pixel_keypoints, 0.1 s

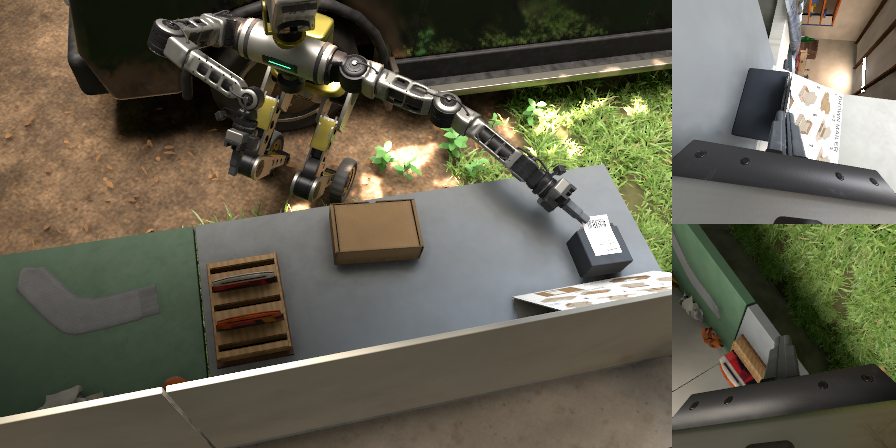R -289 -150 1575, -29 90 33, 25 -26 93, 0. L 676 -14 1530, 73 67 -14, 8 -29 -95, 0. Base. Camera 2146, 5 -50 -87

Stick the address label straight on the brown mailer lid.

R407359500395420497400417502 L712438493749478491744484497 B500500500
